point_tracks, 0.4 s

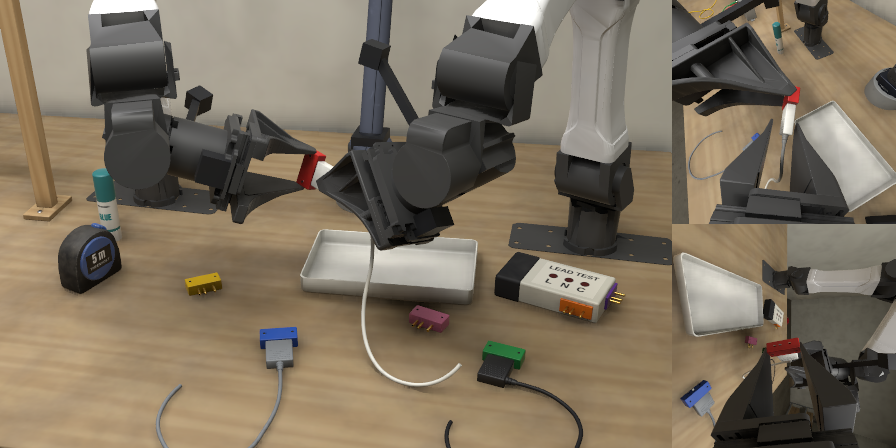R -39 -61 943, 93 24 27, 32 -89 -33, 39. L 0 -44 920, -66 35 66, 68 -8 73, 28. Camera 554, -2 -88 -47
0: (188.6, 135.8, 0.911)
1: (290.2, 190.4, 0.953)
2: (307.2, 140.1, 0.934)
10: (418.6, 131.6, 0.841)
11: (350.6, 179.3, 0.937)
12: (318.8, 181.4, 0.902)

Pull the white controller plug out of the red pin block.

0: (188.7, 135.7, 0.911)
1: (291.0, 188.3, 0.952)
2: (306.6, 142.2, 0.934)
10: (420.0, 133.8, 0.845)
11: (350.9, 181.7, 0.941)
12: (319.6, 183.3, 0.905)
